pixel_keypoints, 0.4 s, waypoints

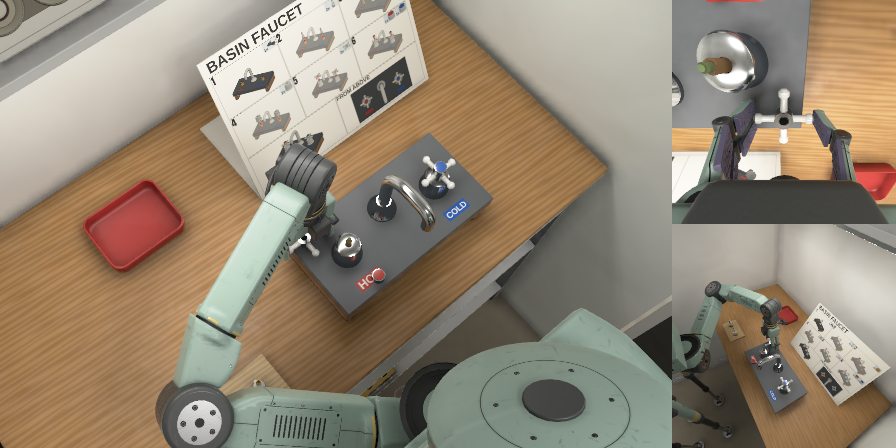R -54 24 1330, -5 38 92, -77 58 -28, 73. Base. Camera 1328, 5 -38 -92

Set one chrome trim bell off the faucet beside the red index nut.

R468475496490492498444543496 B500500500
